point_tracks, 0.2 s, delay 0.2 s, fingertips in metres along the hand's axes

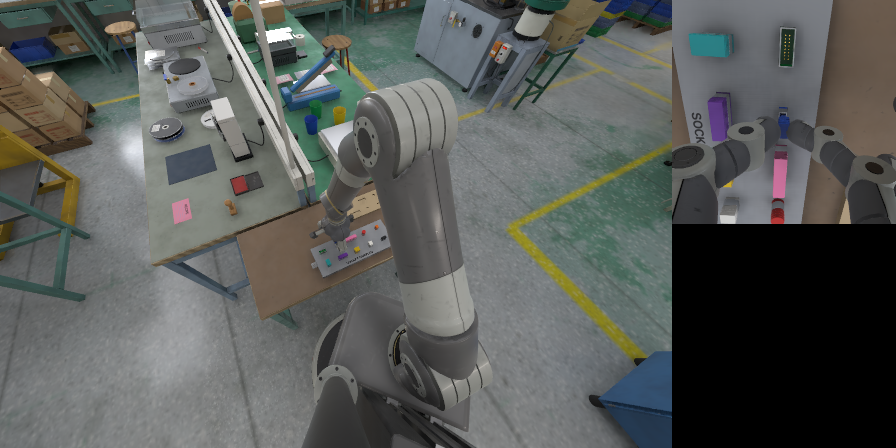R 2 70 905, 0 50 87, -43 -78 45, 4, tips 0 -15 176, 30 95 176, 0 12 178, -30 95 176. Base. Head 20 60. Camera 884, 0 -50 -87
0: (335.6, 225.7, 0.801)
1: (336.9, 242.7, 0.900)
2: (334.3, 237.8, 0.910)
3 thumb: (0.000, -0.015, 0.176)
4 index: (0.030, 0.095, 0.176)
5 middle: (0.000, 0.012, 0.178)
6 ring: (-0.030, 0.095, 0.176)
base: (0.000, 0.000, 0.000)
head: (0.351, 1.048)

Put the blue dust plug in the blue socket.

0: (336.1, 226.3, 0.802)
1: (336.8, 242.5, 0.902)
2: (334.7, 238.4, 0.911)
3 thumb: (0.000, -0.008, 0.173)
5 middle: (0.000, 0.002, 0.173)
